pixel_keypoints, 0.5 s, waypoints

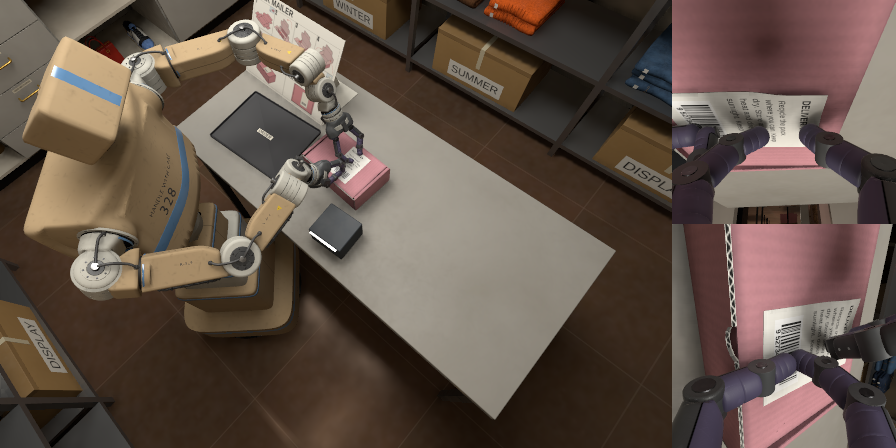R 11 -158 1215, 54 -13 83, 48 -76 -44, 0, tips 0 1 139, 0 12 147. L 59 -215 1223, 43 66 61, 71 -67 22, 22, tips 0 20 146, 0 -19 147. Base. Camera 1125, -9 -40 -91

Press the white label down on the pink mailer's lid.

R480428507501429506504421506t500491504i500496499 L500345492522384495511400492t500501500i500500500 B500500500
